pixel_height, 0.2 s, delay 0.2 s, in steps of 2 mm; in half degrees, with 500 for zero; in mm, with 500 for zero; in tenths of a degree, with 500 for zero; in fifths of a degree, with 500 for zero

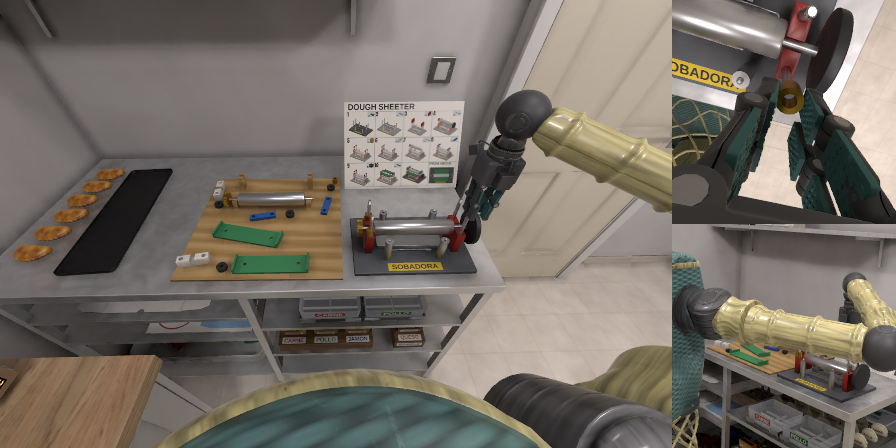R 345 448 495, 0 100 -1, 100 0 3, 20. Base. Head -19 45. Camera 1498, 0 71 70, 100 0 0

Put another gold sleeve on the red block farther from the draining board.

R474210520500500500491 B500500500
